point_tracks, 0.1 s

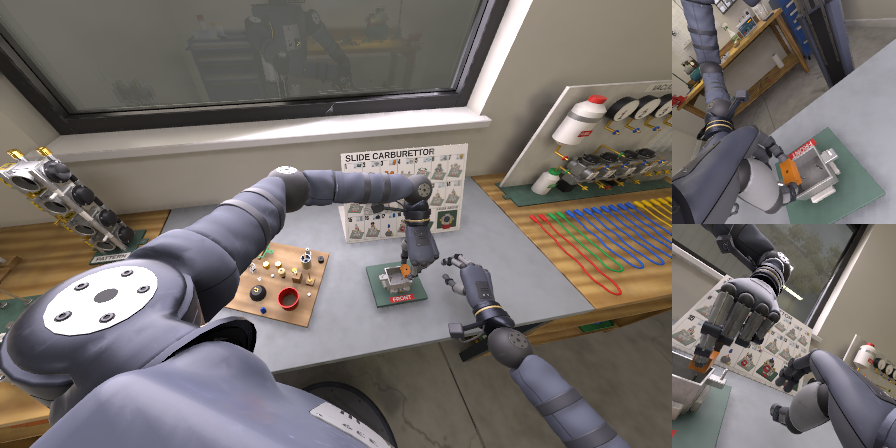R 315 132 635, -13 -6 99, 8 -100 -4, 23, tips 15 28 125, 24 66 125, 6 65 125, -10 40 66, -21 40 59. L 198 125 624, -1 67 74, -16 -73 66, 17, tips 15 -25 124, 15 -69 125, 6 -45 63, -10 -42 56, -22 -42 51. Base. Head 32 48. Camera 632, 0 -67 -74
0: (478.8, 283.0, 0.516)
1: (445.4, 276.8, 0.636)
2: (446.9, 262.0, 0.634)
3: (0.015, 0.028, 0.125)
4: (0.024, 0.066, 0.125)
5: (0.006, 0.065, 0.125)
6: (-0.010, 0.040, 0.066)
7: (-0.021, 0.040, 0.059)
10: (418.3, 241.6, 0.534)
11: (403.7, 262.0, 0.636)
12: (408.6, 273.7, 0.611)
13: (0.015, -0.025, 0.124)
14: (0.015, -0.069, 0.125)
15: (0.006, -0.045, 0.063)
16: (-0.010, -0.042, 0.056)
17: (-0.022, -0.042, 0.051)
base: (0.000, 0.000, 0.000)
head: (0.566, 0.838)

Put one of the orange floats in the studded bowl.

0: (478.7, 283.1, 0.517)
1: (445.4, 277.0, 0.636)
2: (446.9, 262.0, 0.634)
5: (0.006, 0.066, 0.125)
10: (418.1, 241.7, 0.535)
11: (404.5, 264.4, 0.632)
12: (407.5, 271.3, 0.617)
13: (0.015, -0.033, 0.122)
14: (0.016, -0.061, 0.124)
15: (0.006, -0.045, 0.062)
16: (-0.011, -0.042, 0.056)
